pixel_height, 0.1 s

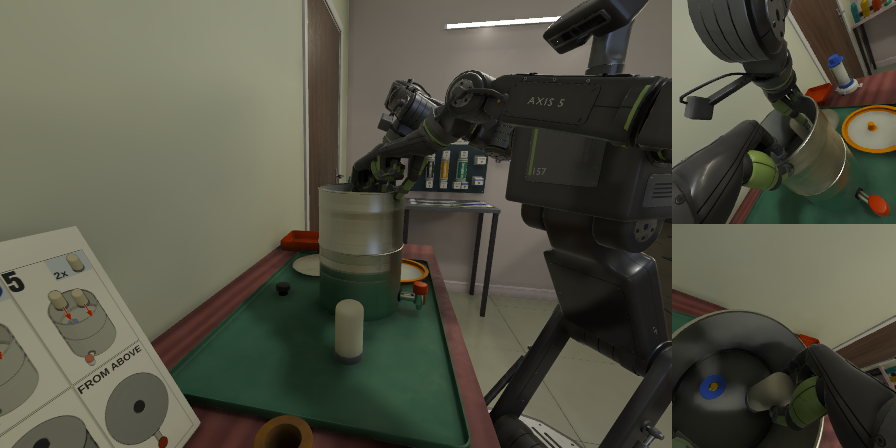R 77 109 724, -1 100 0, -79 0 61, 28, tips 12 17 124, 15 75 125, 7 45 63, -10 43 56, -22 41 51. L 121 78 604, -17 97 20, 61 26 -75, 0, tips 16 -41 124, 17 -53 125, 6 -45 62, -10 -43 56, -22 -42 51. Base. Camera 359, 0 23 97, 100 -1 0

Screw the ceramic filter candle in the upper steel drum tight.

R366199250500524500498t501501500i501500500m500500500r500500500l501499500 L394194279500500500500t503472487i507533479m500500500r500500500l501501501 B500500500
